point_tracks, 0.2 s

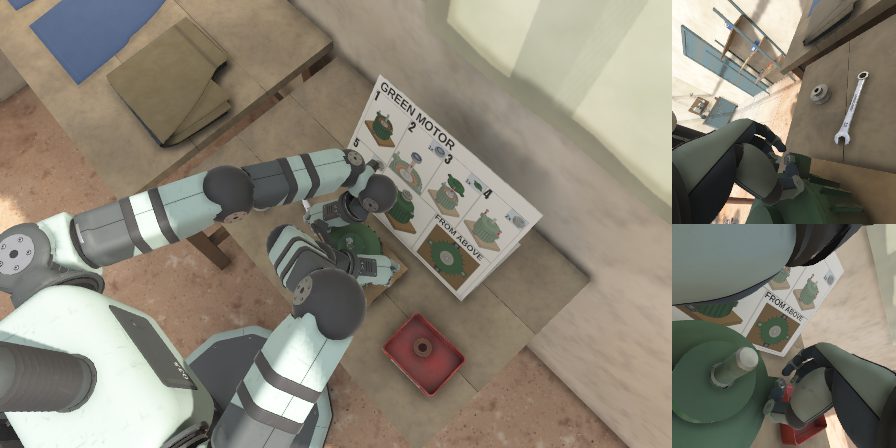R 83 102 1041, 13 33 93, 99 -8 -11, 11, tips 14 23 90, 15 56 91, 6 36 62, -8 34 56. L -20 1 1083, 1 36 93, 100 -4 0, 10, tips 14 -23 91, 15 -55 91, 6 -36 62, -8 -34 55. Base. Camera 1136, -8 -34 -94
0: (371.9, 257.1, 0.929)
1: (368.1, 273.7, 1.042)
2: (383.1, 272.6, 1.039)
3: (0.014, 0.023, 0.090)
4: (0.015, 0.056, 0.091)
5: (0.006, 0.036, 0.062)
6: (-0.008, 0.034, 0.056)
10: (323.6, 201.0, 0.972)
11: (332.5, 223.3, 1.083)
12: (318.5, 223.9, 1.083)
13: (0.014, -0.023, 0.091)
14: (0.015, -0.055, 0.091)
15: (0.006, -0.036, 0.062)
16: (-0.008, -0.034, 0.055)
base: (0.000, 0.000, 0.000)

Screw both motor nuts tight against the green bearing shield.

0: (372.2, 257.9, 0.928)
1: (368.6, 276.0, 1.040)
2: (382.6, 269.9, 1.041)
3: (0.014, 0.022, 0.090)
5: (0.006, 0.037, 0.061)
10: (323.6, 200.2, 0.973)
11: (332.1, 221.2, 1.086)
12: (319.4, 226.9, 1.082)
13: (0.014, -0.022, 0.090)
